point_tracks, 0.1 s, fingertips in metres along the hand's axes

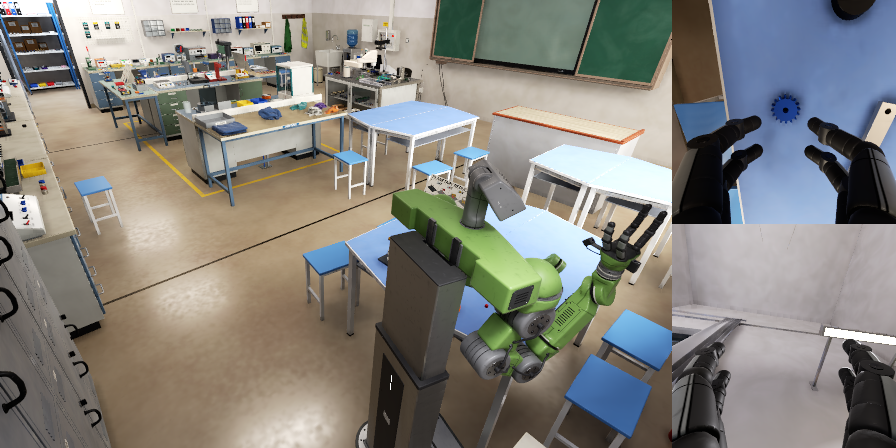R 748 -7 930, -4 -79 -61, -89 31 -34, 126, tips 18 -74 147, 18 74 147, -18 74 147, -18 -74 147. L 879 382 1650, -1 86 51, -61 -42 68, 51, tips 18 34 146, 18 -33 147, -18 -33 147, -18 33 147. Base. Camera 1233, 0 -86 -51
0: (615.9, 256.0, 1.003)
1: (653.2, 211.4, 0.956)
2: (617.4, 229.5, 0.905)
3 thumb: (0.018, -0.074, 0.147)
4 index: (0.018, 0.074, 0.147)
5 middle: (-0.018, 0.074, 0.147)
6 ring: (-0.018, -0.074, 0.147)
10: (542.4, 288.8, 1.588)
11: (526.7, 305.1, 1.674)
12: (542.2, 314.3, 1.626)
13 thumb: (0.018, 0.034, 0.146)
14 index: (0.018, -0.033, 0.147)
15 middle: (-0.018, -0.033, 0.147)
16 ring: (-0.018, 0.033, 0.147)
base: (0.000, 0.000, 0.000)

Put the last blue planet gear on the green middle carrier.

0: (616.1, 256.1, 1.003)
1: (653.4, 211.5, 0.956)
2: (617.6, 229.6, 0.905)
10: (542.3, 288.6, 1.590)
11: (526.6, 305.0, 1.675)
12: (542.1, 314.2, 1.627)
13 thumb: (0.018, 0.033, 0.147)
14 index: (0.018, -0.034, 0.146)
16 ring: (-0.018, 0.033, 0.146)
